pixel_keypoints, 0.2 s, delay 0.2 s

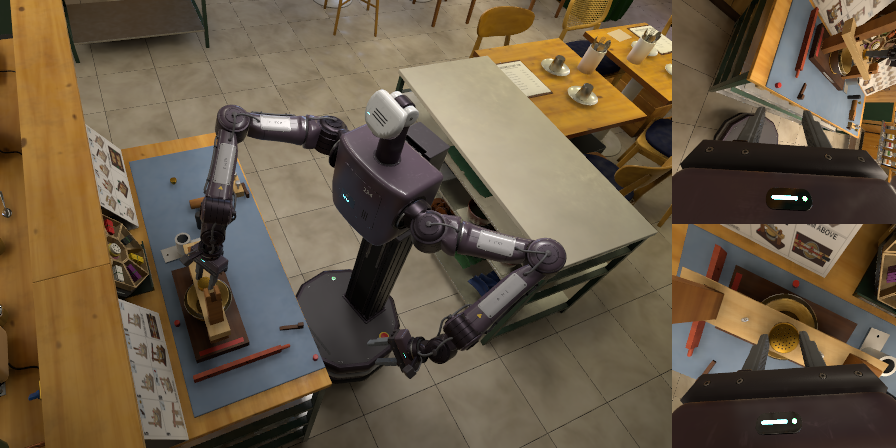R -400 174 1449, -28 73 62, -80 -53 28, 43. L 115 369 1361, -78 21 59, -39 -90 -19, 52. Base. Camera 1490, 13 -60 -79

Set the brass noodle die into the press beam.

R374544505379595503361574506 L575686500 B500500500
